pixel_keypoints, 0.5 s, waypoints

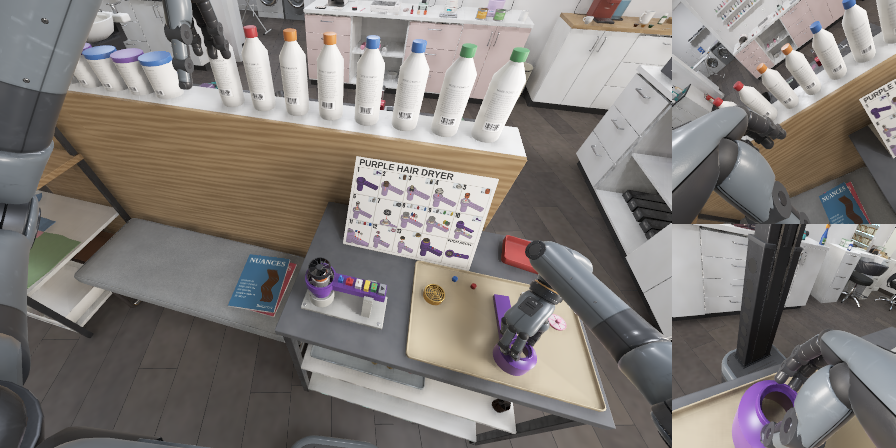R 444 296 672, 13 86 50, -91 30 -28, 44, tips 16 13 124, 26 73 125, 6 74 125, -13 41 61. L -198 -239 417, 0 66 75, -10 74 -66, 96, tips 17 13 122, 29 -106 123, 6 -107 125, -18 -107 121. Base. Camera 1624, 0 -66 -75

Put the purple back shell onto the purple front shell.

R700624472695672471680685477t503520497i499487497m500491498r500501496 L331115499 B500500499
